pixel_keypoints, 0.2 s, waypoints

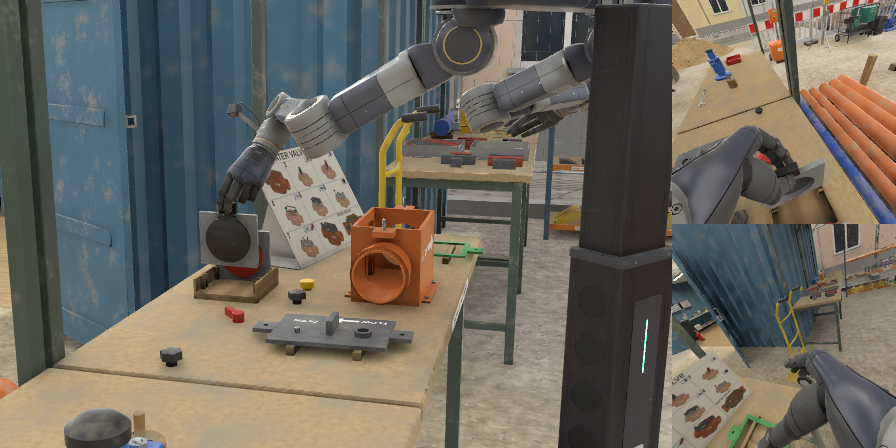R 439 -243 2108, -81 53 25, 16 -22 96, 96, tips 15 -12 123, 21 106 124, 4 106 125, -13 107 122, -28 104 102. L -229 -39 1768, -39 85 35, 24 -28 93, 7, tips 15 -35 124, 23 -57 125, 6 -57 125, -10 -42 56, -22 -41 51. Base. Camera 544, 0 -98 -21

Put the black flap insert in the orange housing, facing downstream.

R713315500673359500671352500 L412395500394467498390470502t502482494i499509497m500508496r500501500l500500500 B500500499
